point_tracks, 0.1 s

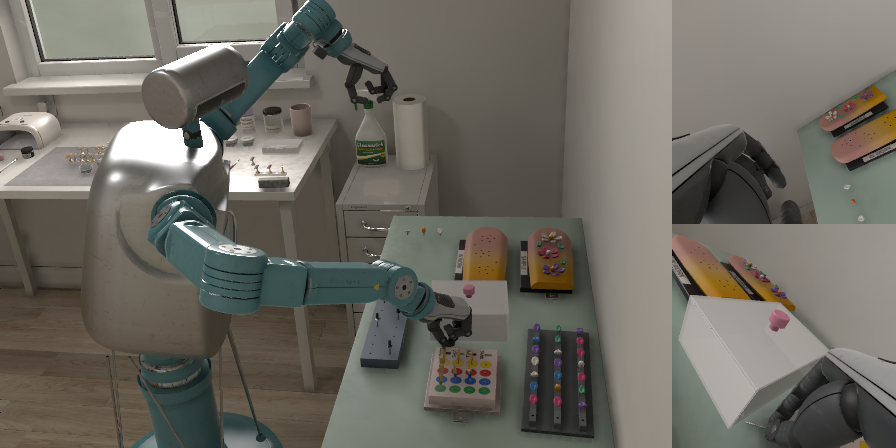R 207 216 1445, 10 79 61, 96 -24 16, 0, tips 15 42 124, 17 52 125, 6 43 72. L 78 -256 1690, 9 89 45, -99 12 -5, 8, tips 18 -31 106, 18 -63 108, 6 -43 74. Base. Camera 879, -9 -89 -45
0: (446.5, 292.6, 1.373)
1: (442.5, 342.1, 1.444)
2: (452.7, 339.2, 1.447)
3: (0.015, 0.042, 0.124)
4: (0.017, 0.052, 0.125)
5: (0.006, 0.043, 0.072)
10: (367.4, 48.7, 1.636)
11: (364.9, 104.6, 1.689)
12: (377.7, 103.1, 1.690)
13: (0.018, -0.031, 0.106)
14: (0.018, -0.063, 0.108)
15: (0.006, -0.043, 0.074)
base: (0.000, 0.000, 0.000)

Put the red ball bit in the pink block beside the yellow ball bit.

0: (446.3, 293.0, 1.372)
1: (442.2, 342.5, 1.443)
2: (452.4, 339.6, 1.446)
3: (0.015, 0.045, 0.123)
4: (0.017, 0.048, 0.124)
5: (0.006, 0.043, 0.070)
10: (367.4, 48.7, 1.636)
11: (364.9, 104.6, 1.689)
12: (377.7, 103.2, 1.690)
